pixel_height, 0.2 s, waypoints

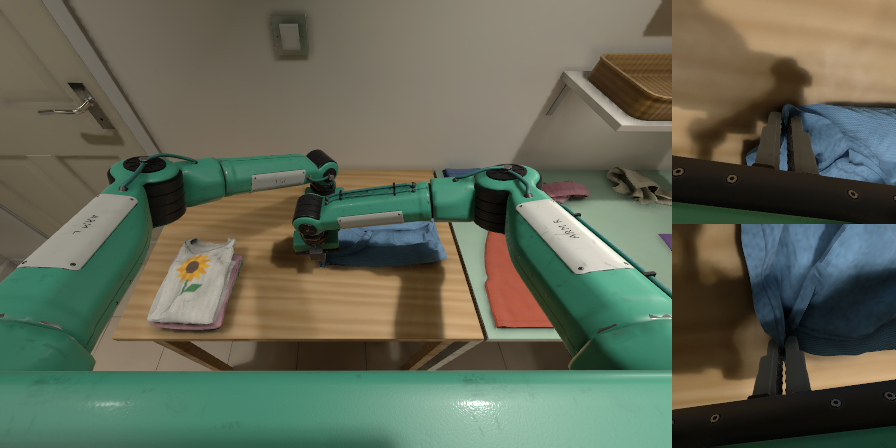R -43 676 385, 6 100 3, 100 -6 4, 4. L -26 676 526, 6 100 -4, 100 -7 -7, 7. Base. Head 0 53. Camera 693, 0 80 60, 100 0 0

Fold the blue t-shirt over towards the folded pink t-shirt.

R320256028500501501496 L327217024500499502501 B500500500 E499500
